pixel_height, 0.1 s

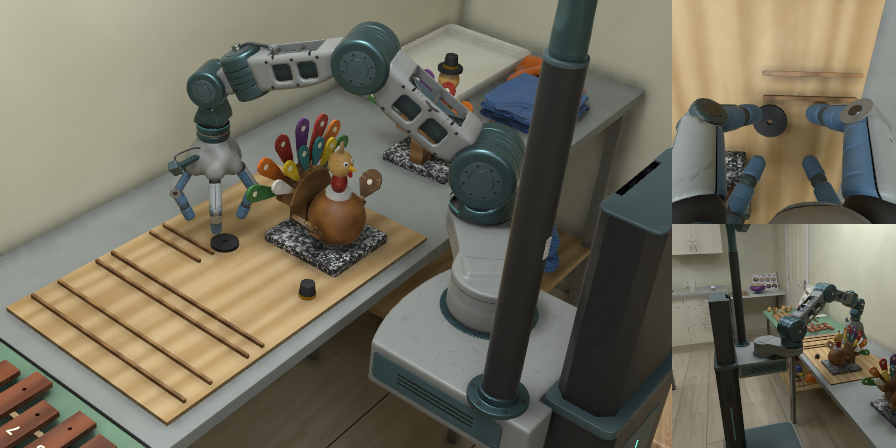R -165 1041 1568, 2 100 -2, -12 2 99, 75, tips 0 -47 157, 47 0 157, 0 46 158, -47 0 157. Base. Camera 1114, 3 56 83, 100 -6 0

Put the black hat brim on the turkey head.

R215215064500500501501i500500500m500500500r500500500 B500500500
